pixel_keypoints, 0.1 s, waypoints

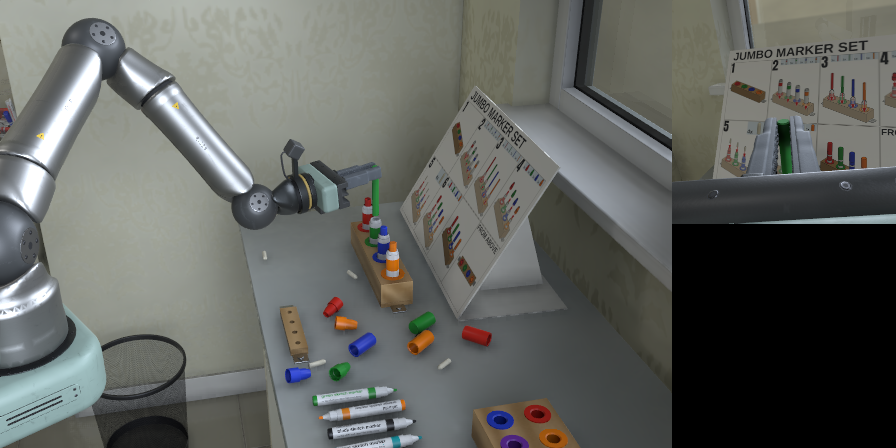R 63 -93 1436, 89 -29 35, 44 40 -80, 10. Base. Camera 763, -2 -89 -46

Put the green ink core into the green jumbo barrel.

R474452502531422499536428505 B500500500
